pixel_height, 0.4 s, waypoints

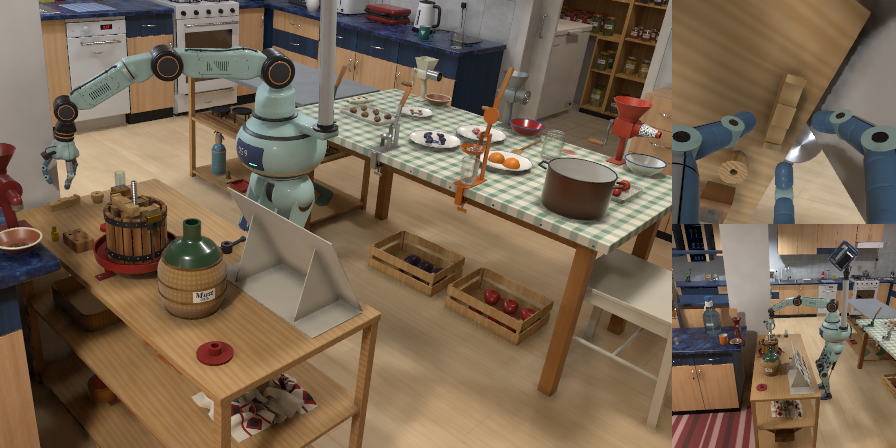R -840 923 2039, -13 99 -2, -67 -7 74, 56, tips 0 -36 147, 31 18 147, -31 18 147. Base. Camera 1021, 4 44 90, 100 -8 0

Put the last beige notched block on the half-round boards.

R061193042504479503501t500500500i500500500m500500500
